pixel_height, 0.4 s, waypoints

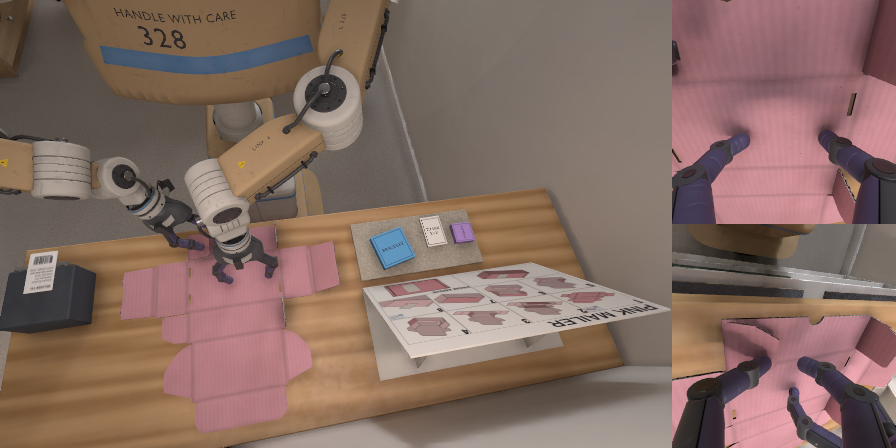R -234 718 246, 43 89 -15, 89 -39 25, 25, tips 0 -21 145, 0 21 146. L -139 735 176, 3 98 -21, 99 1 16, 67, tips 0 42 146, 0 -42 146. Base. Camera 754, 7 92 38, 100 -7 0

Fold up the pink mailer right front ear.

R207242033500500500499t500500501i500500500 L250276005501500499506t500499501i500494502 B500500500
